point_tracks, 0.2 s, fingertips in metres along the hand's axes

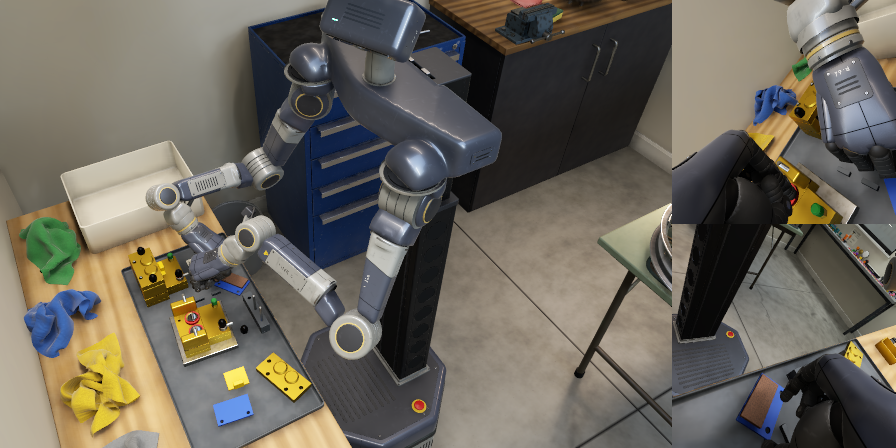R -310 106 1598, 0 71 70, 91 30 -30, 28, tips 15 17 125, 15 76 126, 6 44 74, -10 40 66, -21 39 60. L -304 144 1461, -9 70 71, 100 8 5, 0, tips 21 -45 81, 17 -48 125, 6 -44 75, -10 -40 66, -22 -39 60. Base. Camera 1272, 0 -71 -71
0: (210.0, 231.5, 1.513)
1: (209.0, 260.6, 1.605)
2: (224.4, 266.4, 1.591)
3 thumb: (0.015, 0.017, 0.125)
4 index: (0.015, 0.076, 0.126)
5 middle: (0.006, 0.044, 0.074)
6 ring: (-0.010, 0.040, 0.066)
7 little: (-0.021, 0.039, 0.060)
10: (205.2, 250.0, 1.376)
11: (212.5, 283.6, 1.462)
12: (204.1, 283.0, 1.461)
13 thumb: (0.021, -0.045, 0.081)
14 index: (0.017, -0.048, 0.125)
15 middle: (0.006, -0.044, 0.075)
16 ring: (-0.010, -0.040, 0.066)
17 little: (-0.022, -0.039, 0.060)
base: (0.000, 0.000, 0.000)

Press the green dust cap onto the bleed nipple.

0: (210.1, 231.4, 1.513)
1: (209.2, 260.6, 1.605)
2: (224.4, 266.4, 1.591)
5 middle: (0.006, 0.043, 0.073)
10: (214.2, 259.6, 1.387)
11: (214.2, 290.3, 1.476)
12: (205.9, 289.0, 1.473)
13 thumb: (0.021, -0.044, 0.080)
14 index: (0.017, -0.047, 0.125)
16 ring: (-0.010, -0.040, 0.067)
17 little: (-0.022, -0.039, 0.059)
